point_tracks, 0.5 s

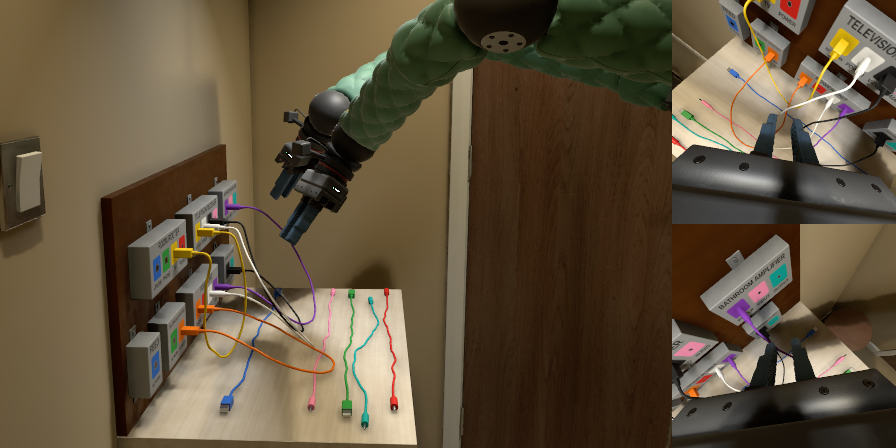R -115 -68 1547, -51 72 47, 54 -17 83, 21. L -80 20 1297, -56 83 -6, -38 -19 90, 21. Base. Camera 1300, 0 -98 -20
0: (307.9, 146.5, 1.490)
1: (274.0, 192.0, 1.530)
2: (285.8, 189.4, 1.564)
10: (327.4, 177.9, 1.304)
11: (285.6, 231.9, 1.315)
12: (293.3, 236.7, 1.278)
base: (0.000, 0.000, 0.000)

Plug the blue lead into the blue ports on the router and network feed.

0: (309.2, 152.3, 1.482)
1: (281.3, 195.8, 1.545)
2: (299.0, 193.8, 1.571)
10: (316.2, 181.3, 1.242)
11: (275.0, 241.1, 1.230)
12: (291.7, 245.6, 1.198)
